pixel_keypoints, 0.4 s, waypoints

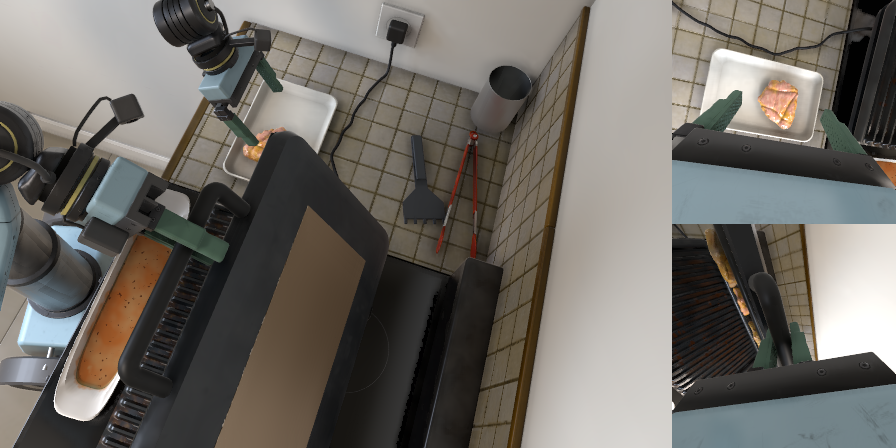R -130 27 532, 77 46 43, 56 -17 -81, 18. L -127 -195 908, 43 50 75, -30 86 -40, 110. Camera 883, 8 -39 -92

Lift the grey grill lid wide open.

R276455483388543465395539490 L386257500
